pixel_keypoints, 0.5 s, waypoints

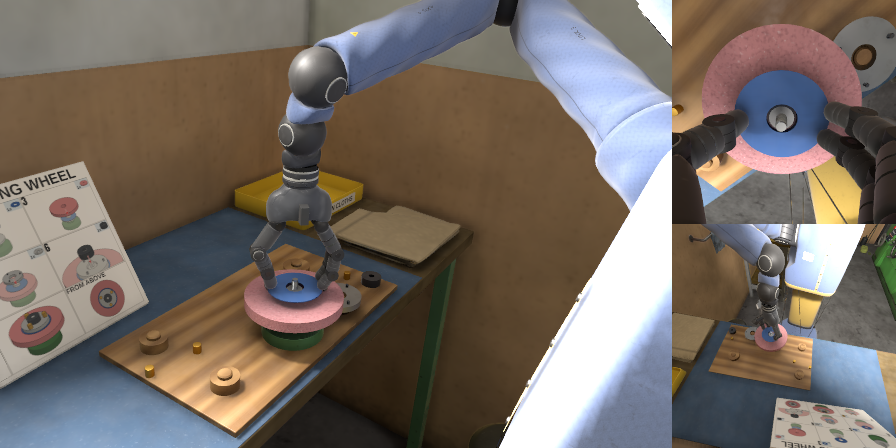R -71 94 986, -6 92 39, 97 -4 24, 71, tips 0 -46 177, 15 48 178, -15 45 179. Base. Camera 632, 7 -91 -42

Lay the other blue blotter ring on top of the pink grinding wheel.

R462494505439587507480583503t500503500i500500500m500495500 B500500500
